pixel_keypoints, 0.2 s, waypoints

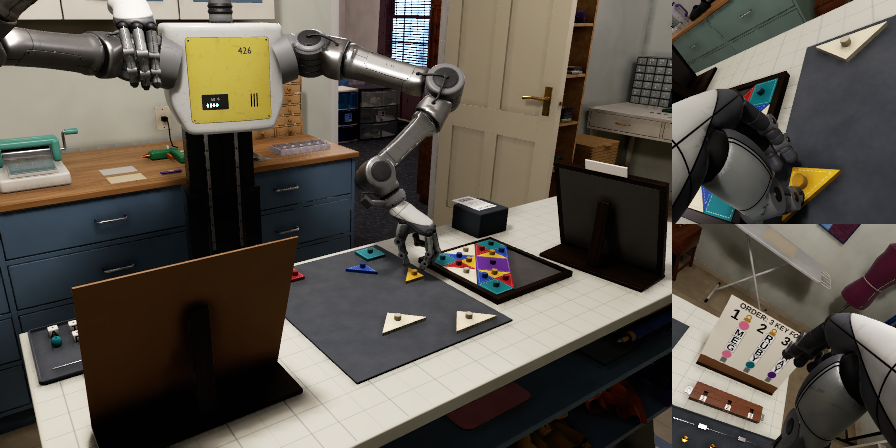R -338 -264 992, 0 93 36, 39 33 -86, 104, tips 9 -10 133, 25 112 135, 7 113 135, -11 113 131. L 191 91 1333, 0 94 35, -93 -13 35, 24, tips 15 -30 135, 25 -71 136, 7 -71 135, -11 -43 71. Base. Camera 1423, 0 -94 -35

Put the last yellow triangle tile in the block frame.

R304173500309275500316285500 L580490502570559501585562503t501496500i500504500m500503501r500500500
